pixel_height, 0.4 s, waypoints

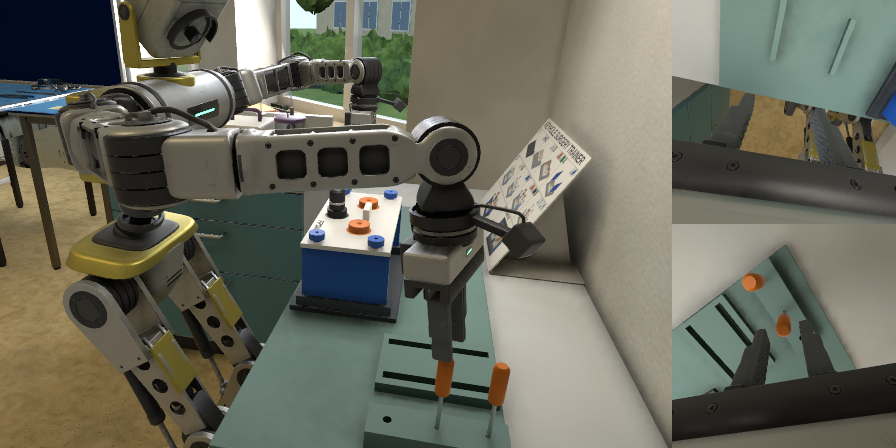R 132 323 452, 13 99 -8, -53 0 -85, 32. L 73 323 1203, 0 100 0, -20 0 -98, 60. Base. Camera 496, 1 39 92, 100 -2 0

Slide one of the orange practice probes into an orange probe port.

R445377119500500500500 L361157173
